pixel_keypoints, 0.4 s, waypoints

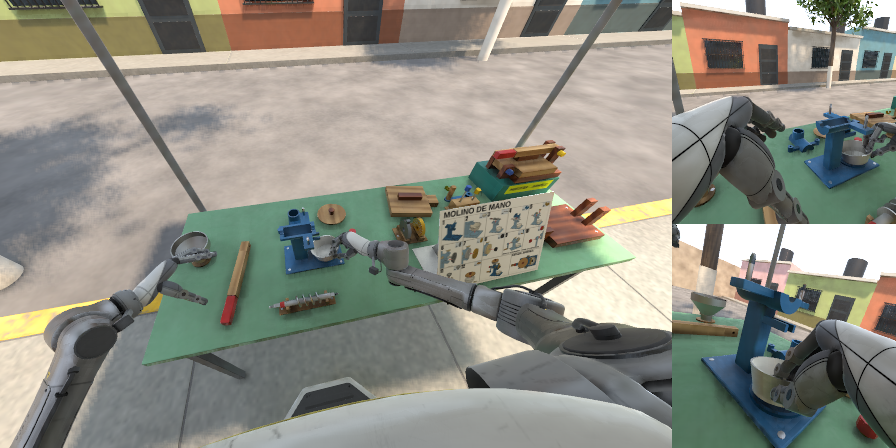R -5 110 832, -60 48 64, -58 -81 6, 0, tips 17 42 134, 26 56 136, 7 56 135, -11 47 60. L -344 142 598, 62 25 74, 6 93 -36, 104, tips 9 10 133, 25 -112 135, 7 -113 135, -11 -113 131. Base. Head -12 49. Camera 757, 0 -66 -75

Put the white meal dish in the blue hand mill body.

R521527513498547511496540509t501519492i497490495m499491495r500500500 L316572500t500500500 B500500500 E500500
